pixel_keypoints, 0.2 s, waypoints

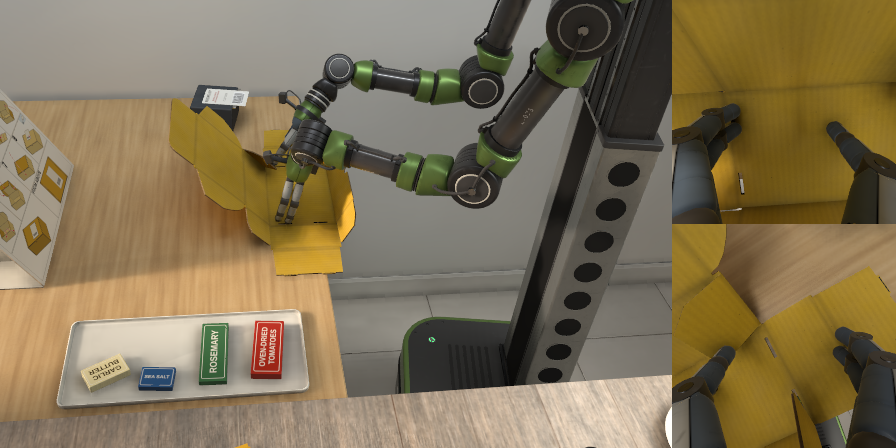R -129 -188 1860, -51 63 59, 29 -52 81, 110, tips 0 -64 146, 12 63 147, -12 63 147. L -116 -51 1734, -31 73 61, 3 -63 77, 95, tips 0 57 145, 12 -55 147, -12 -55 146. Base. Camera 1096, 5 -77 -64

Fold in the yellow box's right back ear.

R464344496436419496444372496t500499500i500500500m500500499 L465411505452449506448496502t500501500i500500500m500499500 B500500500
